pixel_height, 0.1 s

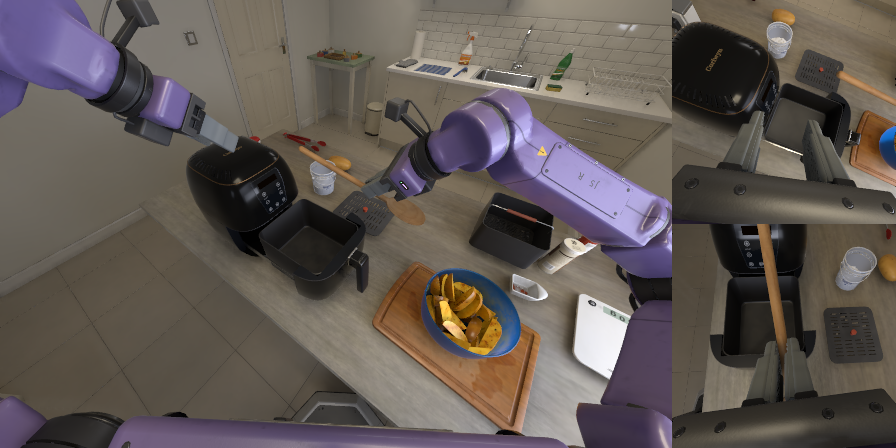R 71 284 354, -51 75 42, 50 -14 85, 10. L -201 183 359, 26 77 59, 91 -1 -40, 44. Base. Head 2 48. Camera 640, 0 74 67, 100 0 0

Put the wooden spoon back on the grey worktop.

R370187356500500500490 L215137457500500500500 B530501557 E500500
